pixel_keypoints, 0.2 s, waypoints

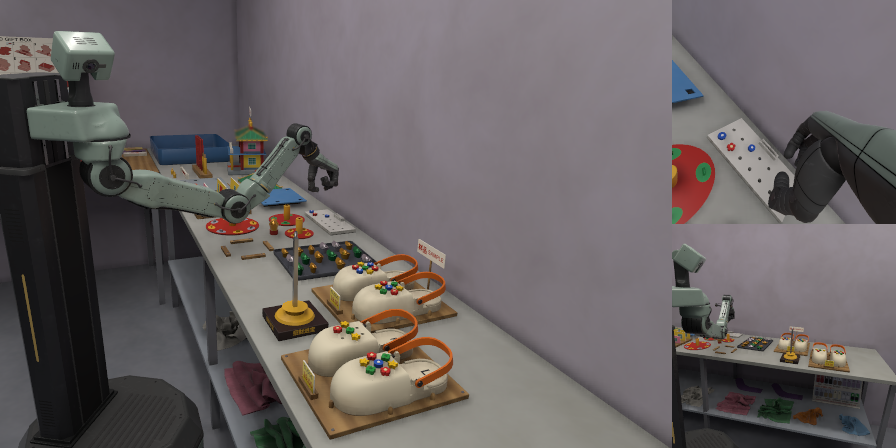R -53 -121 1952, -4 94 33, 77 -18 61, 13, tips 22 34 129, 23 79 130, 8 52 89, -13 48 80. Base. Camera 667, 4 -94 -33

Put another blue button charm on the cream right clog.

R486405499481452498489449501t500500500i500500500m500500500r500500500 B500500512
